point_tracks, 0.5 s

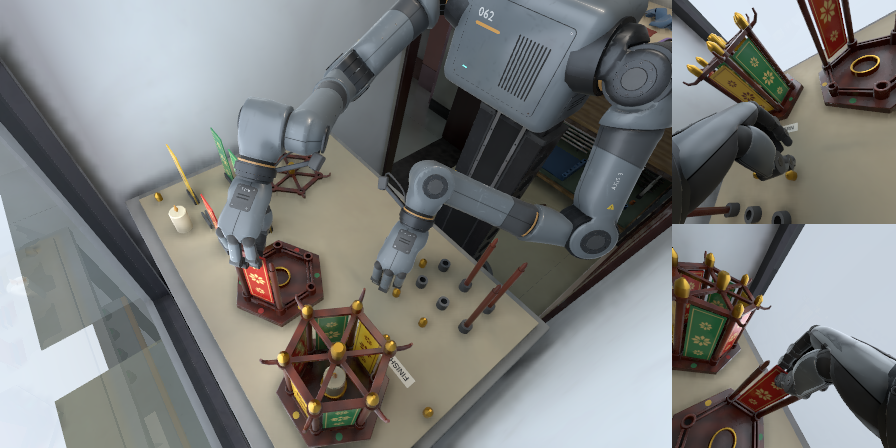R -137 57 614, -6 70 71, -32 66 -68, 0, tips 16 40 123, 24 54 125, 6 53 124, -13 42 56. L 103 107 755, -3 60 80, 46 -70 54, 13, tips 17 -32 123, 25 -62 125, 6 -62 125, -13 -40 66. Base. Camera 748, 4 -61 -79
0: (246.3, 204.1, 0.529)
1: (257.4, 251.9, 0.621)
2: (251.8, 260.4, 0.607)
3: (0.016, 0.040, 0.123)
4: (0.024, 0.054, 0.125)
5: (0.006, 0.053, 0.124)
6: (-0.013, 0.042, 0.056)
10: (393.4, 242.4, 0.659)
11: (387.2, 268.0, 0.764)
12: (381.0, 280.3, 0.746)
13: (0.017, -0.032, 0.123)
14: (0.025, -0.062, 0.125)
15: (0.006, -0.062, 0.125)
16: (-0.013, -0.040, 0.066)
base: (0.000, 0.000, 0.000)

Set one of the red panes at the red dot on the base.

0: (246.2, 206.5, 0.531)
1: (257.3, 253.5, 0.623)
2: (251.7, 262.0, 0.610)
3: (0.020, 0.064, 0.112)
4: (0.023, 0.041, 0.119)
5: (0.006, 0.042, 0.118)
10: (393.3, 242.6, 0.659)
11: (387.2, 268.2, 0.764)
12: (380.9, 280.6, 0.746)
13: (0.017, -0.033, 0.123)
14: (0.024, -0.062, 0.125)
